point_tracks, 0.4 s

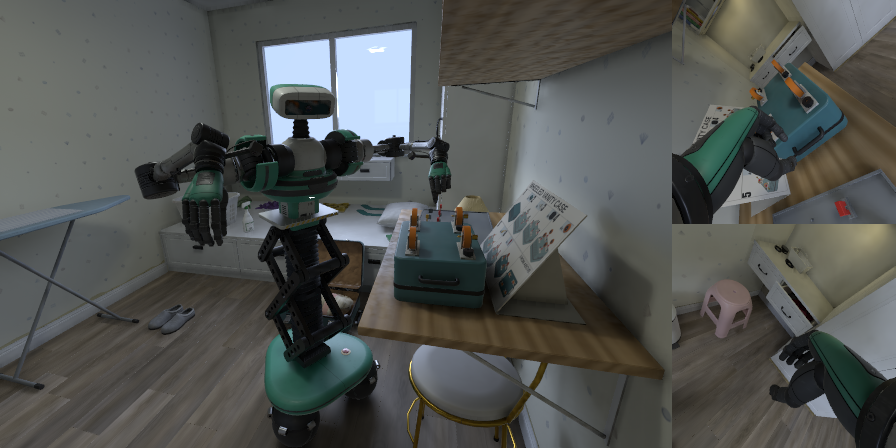R -248 23 686, 5 95 30, 9 30 -95, 42, tips 15 18 125, 21 75 125, 4 76 125, -12 76 122, -28 78 109. L 362 -89 1170, 9 99 14, 33 -16 93, 15, tips 15 -26 124, 16 -67 125, 7 -44 75, -10 -40 66, -22 -39 59. Base. Camera 1336, -4 -95 -30
0: (209.0, 178.0, 0.650)
1: (222.2, 229.4, 0.715)
2: (214.8, 239.0, 0.656)
3: (0.015, 0.018, 0.125)
4: (0.021, 0.075, 0.125)
5: (0.004, 0.076, 0.125)
6: (-0.012, 0.076, 0.122)
7: (-0.028, 0.078, 0.109)
10: (433.1, 165.0, 1.153)
11: (434.8, 197.9, 1.186)
12: (434.4, 198.8, 1.154)
13: (0.015, -0.026, 0.124)
14: (0.016, -0.067, 0.125)
15: (0.007, -0.044, 0.075)
16: (-0.010, -0.040, 0.066)
17: (-0.022, -0.039, 0.059)
base: (0.000, 0.000, 0.000)

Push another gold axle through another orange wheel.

0: (209.1, 177.9, 0.650)
1: (222.2, 229.3, 0.715)
2: (214.9, 238.9, 0.656)
3: (0.015, 0.019, 0.124)
10: (425.1, 172.4, 1.231)
11: (430.2, 202.7, 1.261)
12: (427.0, 204.1, 1.233)
13: (0.015, -0.025, 0.124)
14: (0.015, -0.067, 0.125)
16: (-0.010, -0.041, 0.066)
17: (-0.021, -0.039, 0.059)
